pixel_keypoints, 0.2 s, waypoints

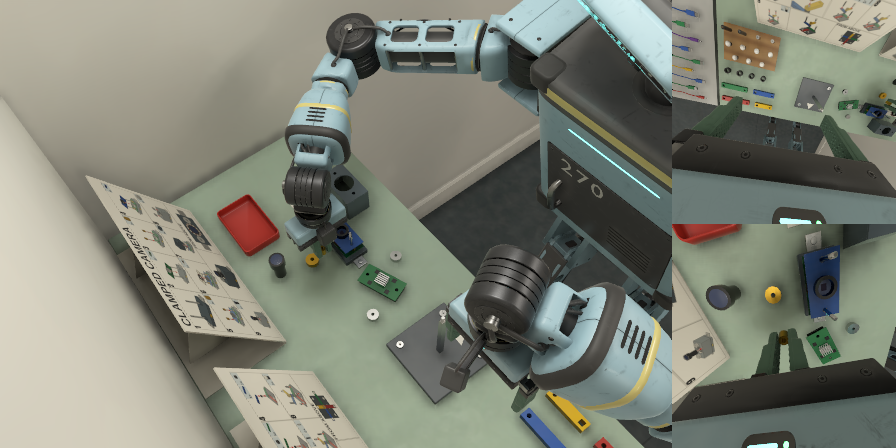R -28 50 1298, 10 55 83, 81 -53 25, 13. L 194 183 826, 9 55 83, -58 -64 50, 110. Base. Camera 1208, -9 -55 -83

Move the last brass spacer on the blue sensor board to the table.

R462515505466567506474558504 L659651500 B500500500
